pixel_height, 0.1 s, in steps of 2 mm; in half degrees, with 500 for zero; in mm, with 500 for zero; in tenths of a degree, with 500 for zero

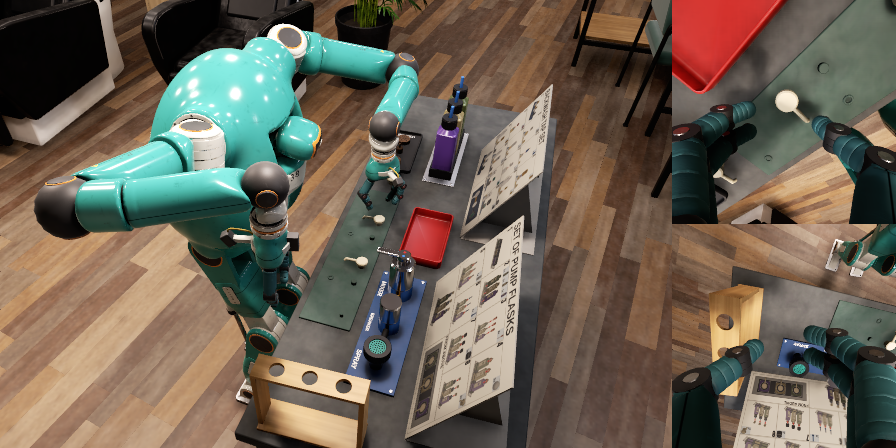R -105 774 658, 0 100 0, 5 0 100, 36, tips 0 -27 145, 12 26 147, -12 26 147. L 122 976 1127, 3 100 2, -91 3 -42, 51, tips 0 35 145, 12 -33 146, -12 -33 146. Base. Camera 1866, 0 69 73, 100 0 0

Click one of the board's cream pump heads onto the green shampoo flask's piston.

R275286546500500500499t500500500i500500500m500500500 L379203440500500500501t500500500i500500500m500499500 B500500500
